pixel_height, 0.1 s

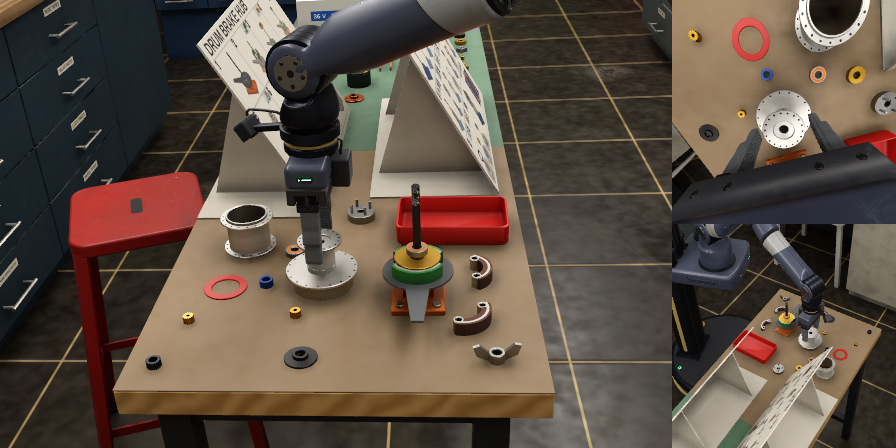R -57 505 886, -1 100 0, 13 0 99, 69. Camera 573, -3 48 88, 100 7 0

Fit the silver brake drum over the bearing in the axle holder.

R318236068500500500460
